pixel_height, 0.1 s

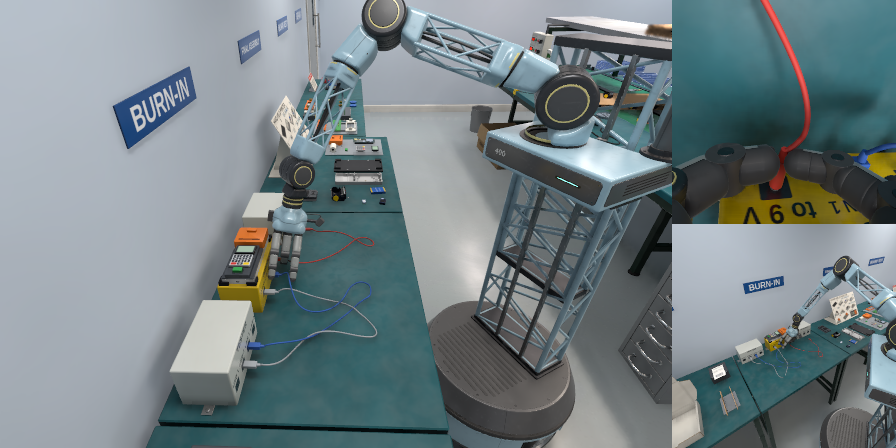R -173 716 899, -19 95 -24, 9 -23 -97, 2, tips 0 -15 159, 30 95 176, 0 10 161, -30 96 176. Base. Camera 756, -1 55 84, 100 2 0

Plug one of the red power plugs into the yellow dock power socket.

R280259040500500500498t500505497i500501500m500493496r500500500 B500500500
